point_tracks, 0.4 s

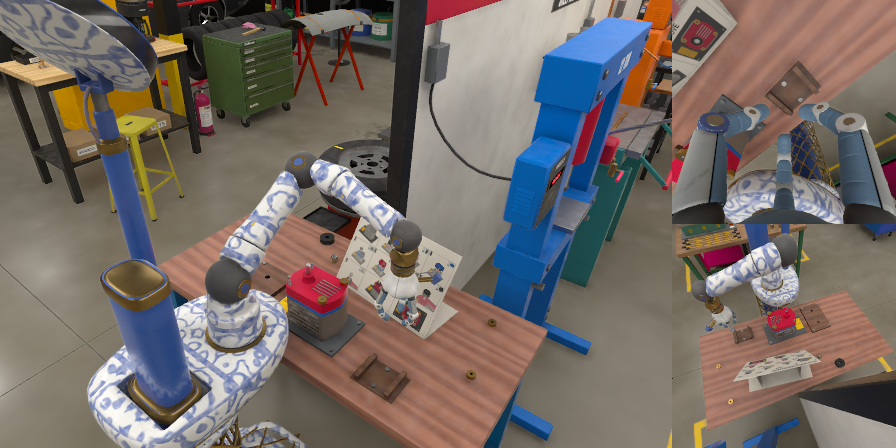R 162 238 1271, -1 83 55, -41 50 -76, 40, tips 0 -28 146, 24 14 146, -24 14 146. Base. Camera 1124, 0 -83 -55
0: (400.5, 278.5, 1.205)
1: (400.2, 306.5, 1.294)
2: (393.2, 321.2, 1.248)
3: (0.000, -0.028, 0.146)
4: (0.024, 0.014, 0.146)
5: (-0.024, 0.014, 0.146)
base: (0.000, 0.000, 0.000)

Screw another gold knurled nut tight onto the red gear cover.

0: (400.6, 278.5, 1.205)
1: (400.3, 306.6, 1.294)
2: (393.3, 321.2, 1.248)
3: (0.000, -0.028, 0.147)
base: (0.017, -0.108, 0.001)
